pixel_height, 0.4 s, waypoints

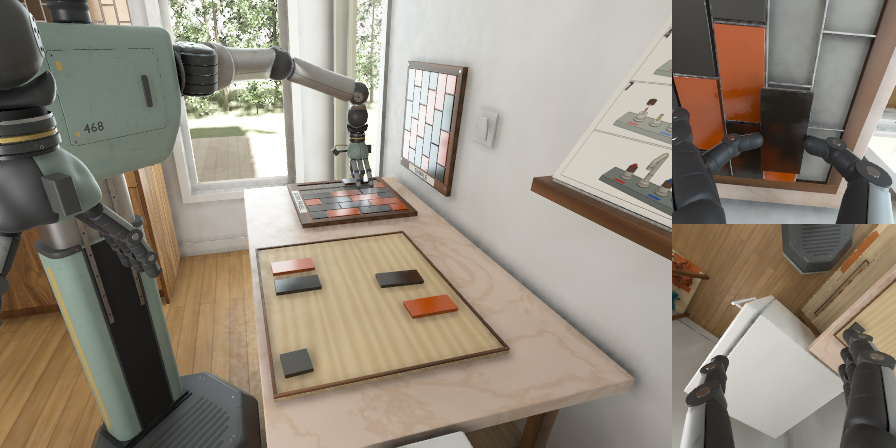R -267 230 317, 0 100 0, 51 0 86, 126, tips 0 -75 145, 23 74 147, 0 74 147, -23 74 147. L 78 474 1351, 2 100 -3, -25 4 97, 42, tips 0 30 130, 23 -100 131, 0 -30 132, -23 -100 131. Base. Camera 520, 0 44 90, 100 0 0

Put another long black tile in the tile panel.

R072291290500500500500 L356183031499501500485t500488495i500499499m500517493r500499499 B500500500
